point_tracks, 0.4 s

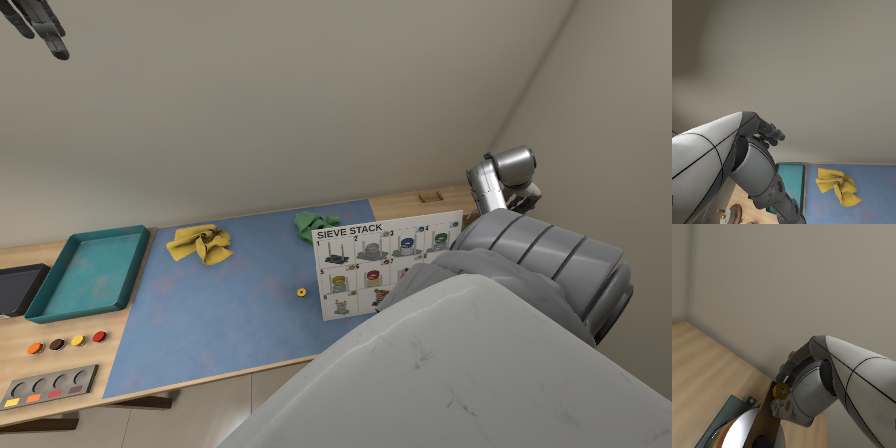R 545 -49 800, 0 62 78, 98 -14 11, 24, tips 15 31 134, 25 70 135, 7 72 135, -11 67 131. L -396 -265 352, 0 62 78, 69 57 -45, 104, tips 9 10 133, 25 -112 135, 7 -113 135, -11 -113 131. Base. Head -43 52. Camera 783, 0 -62 -79
0: (527.7, 179.4, 0.706)
1: (498.8, 208.7, 0.797)
2: (511.2, 206.9, 0.802)
3: (0.015, 0.031, 0.134)
4: (0.025, 0.070, 0.135)
5: (0.007, 0.072, 0.135)
6: (-0.011, 0.067, 0.131)
10: (-47.9, -105.4, 0.258)
11: (63.0, 46.2, 0.324)
12: (47.1, 25.8, 0.380)
13: (0.009, 0.010, 0.133)
14: (0.025, -0.112, 0.135)
15: (0.007, -0.113, 0.135)
16: (-0.011, -0.113, 0.131)
base: (0.000, 0.000, 0.000)
head: (-0.758, 0.900)

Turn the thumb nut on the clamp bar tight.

0: (528.5, 179.7, 0.704)
1: (505.0, 210.9, 0.791)
2: (506.3, 205.4, 0.805)
3: (0.016, 0.039, 0.132)
4: (0.024, 0.067, 0.135)
5: (0.007, 0.070, 0.135)
10: (-50.3, -107.0, 0.256)
11: (62.0, 45.9, 0.322)
12: (46.0, 25.3, 0.378)
base: (0.000, 0.000, 0.001)
